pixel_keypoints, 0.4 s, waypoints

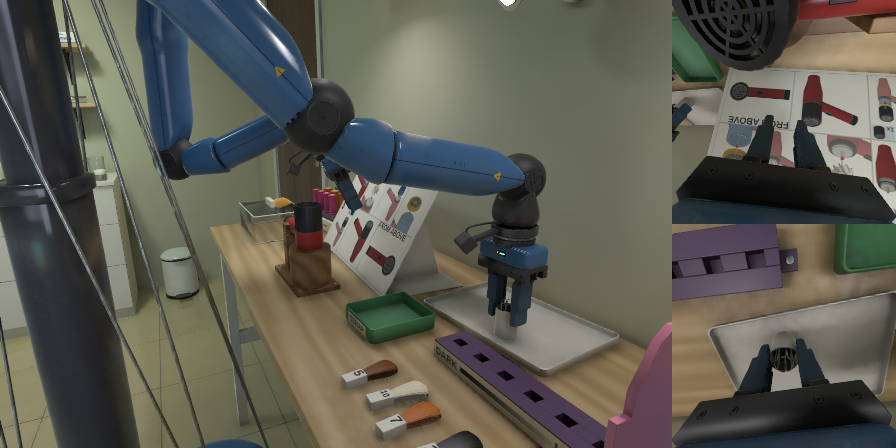R 283 146 691, 3 97 26, -45 -22 86, 35. L 40 -47 951, 45 86 22, -13 -19 97, 30. Base. Camera 377, -3 -96 -26

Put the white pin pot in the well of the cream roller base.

R603419504618528519602515515 L493397500 B500500500
